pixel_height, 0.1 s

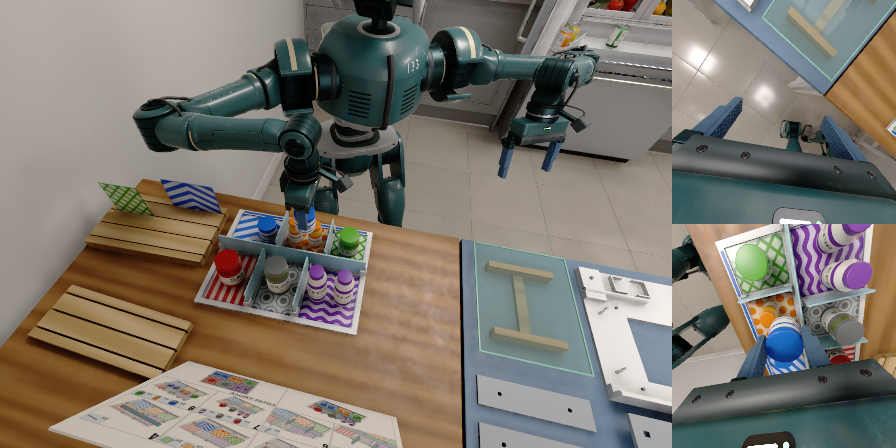R -47 561 467, 0 100 -1, -19 -1 -98, 45. L 469 526 595, 7 95 -29, -97 0 -23, 110. Base. Camera 710, 3 78 62, 100 -3 0

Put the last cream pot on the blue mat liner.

R282208146500500500488 L524168185500500500500 B500500500
